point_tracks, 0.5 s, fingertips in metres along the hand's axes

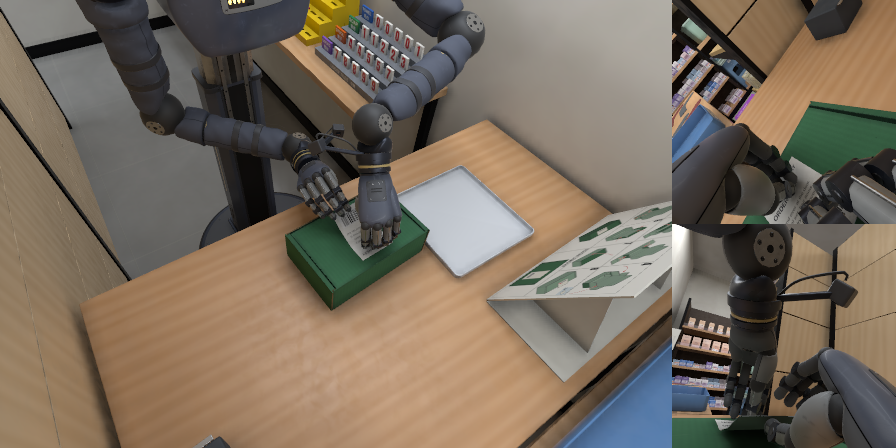R 17 -31 807, 55 82 -13, -13 -8 -99, 22, tips 16 28 124, 21 65 125, 4 64 125, -12 65 122, -28 67 109. L 62 32 790, 2 67 75, -8 -74 67, 0, tips 14 -45 124, 21 -53 125, 4 -51 125, -13 -51 122, -28 -53 109. Base. Camera 734, 4 -61 -79
0: (310.9, 159.4, 0.823)
1: (344.6, 208.5, 0.827)
2: (342.4, 206.1, 0.786)
3 thumb: (0.016, 0.028, 0.124)
4 index: (0.021, 0.065, 0.125)
5 middle: (0.004, 0.064, 0.125)
6 ring: (-0.012, 0.065, 0.122)
7 little: (-0.028, 0.067, 0.109)
10: (369.2, 195.3, 0.700)
11: (365.7, 235.3, 0.796)
12: (367.1, 243.1, 0.783)
13 thumb: (0.014, -0.045, 0.124)
14 index: (0.021, -0.053, 0.125)
15 middle: (0.004, -0.051, 0.125)
16 ring: (-0.013, -0.051, 0.122)
17 little: (-0.028, -0.053, 0.109)
base: (0.000, 0.000, 0.000)

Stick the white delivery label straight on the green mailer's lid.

0: (311.5, 160.7, 0.822)
1: (345.2, 209.8, 0.826)
2: (343.1, 207.5, 0.786)
3 thumb: (0.015, 0.029, 0.124)
5 middle: (0.005, 0.065, 0.125)
7 little: (-0.028, 0.068, 0.109)
10: (369.6, 198.7, 0.708)
11: (366.1, 237.2, 0.805)
12: (367.5, 245.1, 0.792)
13 thumb: (0.016, -0.055, 0.120)
14 index: (0.020, -0.048, 0.124)
15 middle: (0.004, -0.047, 0.124)
